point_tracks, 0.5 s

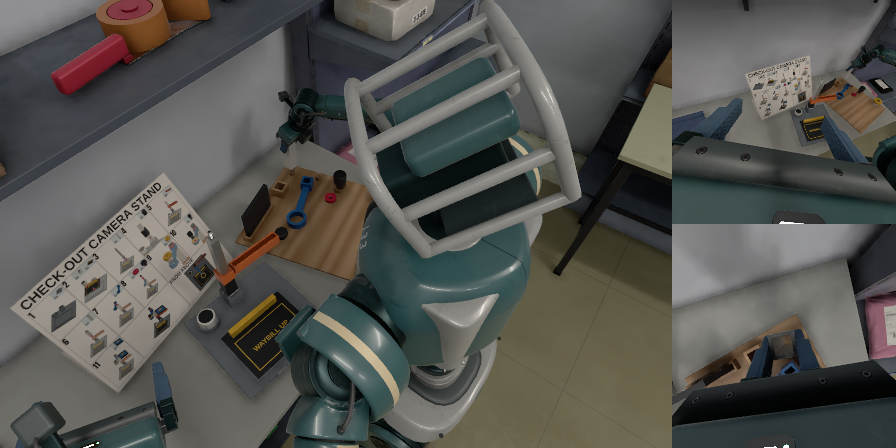R -141 -234 1352, -32 36 88, 63 -61 48, 29. L -256 186 496, -42 -28 87, 90 -24 36, 110. Base. Camera 1039, -1 -62 -78
0: (297.5, 121.9, 1.247)
1: (281.8, 148.7, 1.340)
2: (293.1, 140.0, 1.364)
10: (96.3, 477.9, 0.392)
11: (162.2, 372.6, 0.519)
12: (32.4, 417.3, 0.473)
base: (0.000, 0.000, 0.000)

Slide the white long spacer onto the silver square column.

0: (287.6, 120.0, 1.167)
1: (272.5, 147.9, 1.262)
2: (283.3, 139.9, 1.282)
